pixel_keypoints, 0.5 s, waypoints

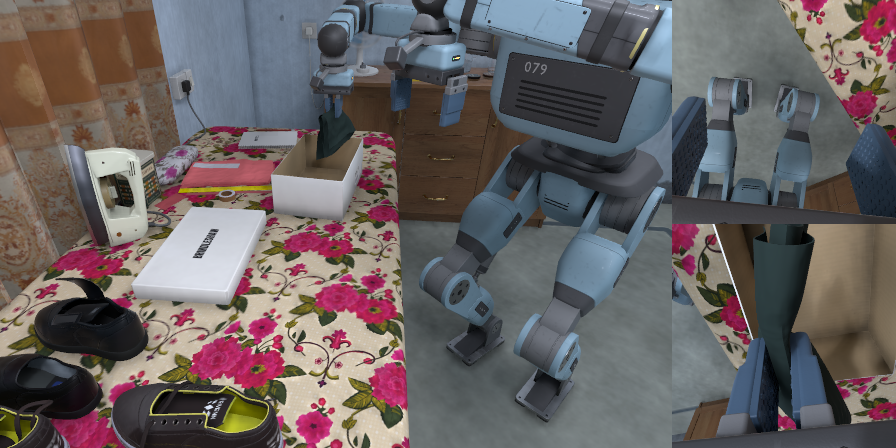R -6 -298 1127, 1 85 52, -98 -11 19, 12. L 145 -189 702, 0 85 53, -63 -41 66, 94. Camera 1349, 0 -85 -53

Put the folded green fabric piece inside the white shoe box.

R495256522500326522491325521 L595209500
